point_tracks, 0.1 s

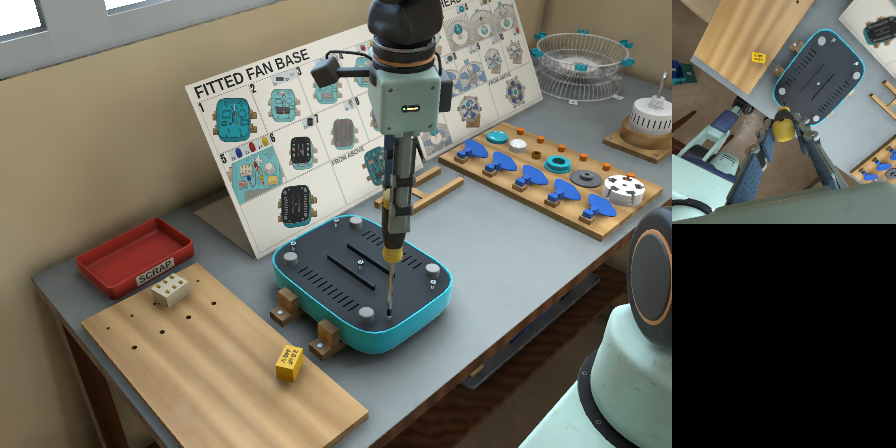R 72 -21 775, 2 80 60, -10 -59 80, 31. Base. Camera 1469, -1 -81 -59
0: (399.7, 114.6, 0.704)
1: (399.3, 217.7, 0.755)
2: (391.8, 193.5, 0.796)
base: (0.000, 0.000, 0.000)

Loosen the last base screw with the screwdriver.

0: (399.5, 115.5, 0.705)
1: (406.4, 214.0, 0.763)
2: (384.0, 197.9, 0.791)
